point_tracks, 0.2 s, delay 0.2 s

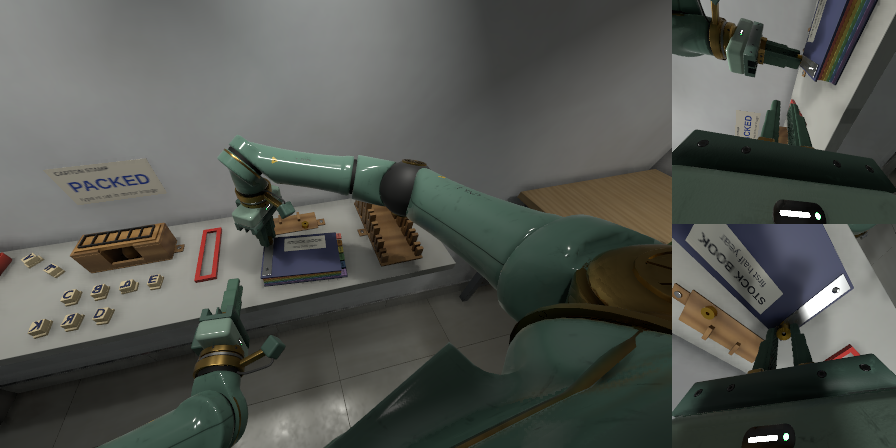R -164 32 603, 0 70 72, -35 67 -65, 19. L -193 124 481, -15 -64 76, 2 76 65, 12. Base. Head -33 46. Camera 514, 0 -70 -72
0: (255.5, 198.0, 0.517)
1: (270.9, 230.8, 0.616)
2: (262.3, 242.3, 0.590)
10: (222.0, 352.2, 0.390)
11: (236.3, 292.7, 0.491)
12: (231.6, 282.7, 0.470)
base: (0.000, 0.000, 0.000)
head: (-0.584, 0.799)

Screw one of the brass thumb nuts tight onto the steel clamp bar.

0: (255.9, 198.3, 0.517)
1: (270.4, 228.6, 0.622)
2: (263.3, 245.5, 0.584)
10: (221.9, 352.2, 0.390)
11: (236.2, 292.8, 0.491)
12: (231.5, 282.7, 0.470)
